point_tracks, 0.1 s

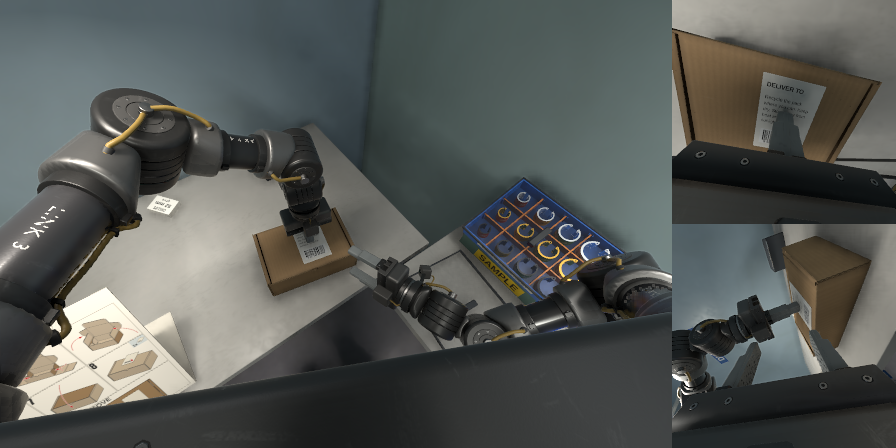R 44 87 667, -77 -42 48, 8 69 72, 69. L -70 34 769, 0 54 84, 92 -32 20, 0. Base. Head -9 57. Camera 758, 0 -54 -84
0: (401.0, 289.3, 0.609)
1: (353.6, 249.1, 0.635)
2: (354.9, 272.4, 0.699)
10: (304.2, 209.6, 0.667)
11: (311.9, 234.8, 0.771)
12: (304.6, 237.4, 0.766)
base: (0.000, 0.000, 0.000)
head: (-0.149, 1.001)

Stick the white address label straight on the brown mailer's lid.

0: (407.1, 286.1, 0.583)
1: (357.5, 239.4, 0.597)
2: (358.3, 272.8, 0.684)
10: (304.9, 211.4, 0.674)
11: (312.5, 236.3, 0.777)
12: (305.3, 238.9, 0.773)
